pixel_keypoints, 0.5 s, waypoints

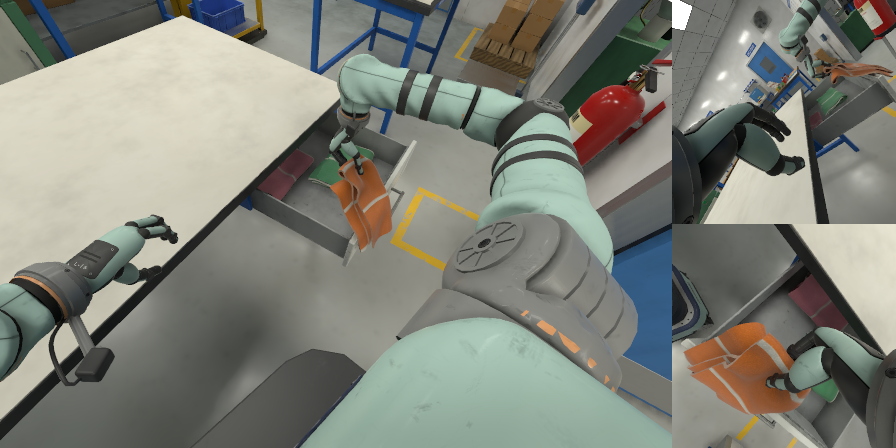R 40 -123 649, 44 72 53, -76 -2 65, 7, tips 12 22 106, 19 42 105, 1 42 106. L -251 43 401, 1 17 99, -32 93 -15, 35, tips 13 -15 105, 17 -63 106, 3 -63 106. Base. Head -43 49. Camera 1307, 12 -55 -83

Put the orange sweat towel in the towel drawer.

R464381647490440639484440629t502529490i497485493m503491495 L252532500317572499335514501t500500500i500500500m500500500 B500500500 E500500
